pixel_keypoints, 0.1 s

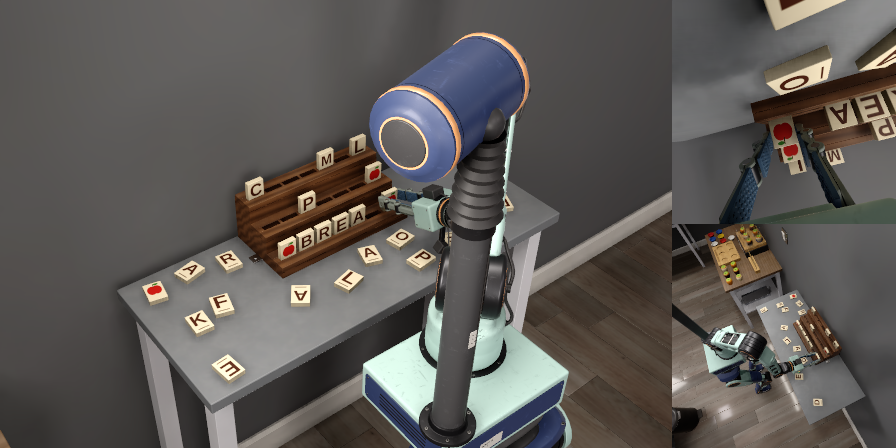R 135 -58 1973, -56 -18 81, -80 37 -48, 39. Base. Camera 1245, 0 -78 -62

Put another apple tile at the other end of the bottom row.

R591476501566457500548469502 B500500500
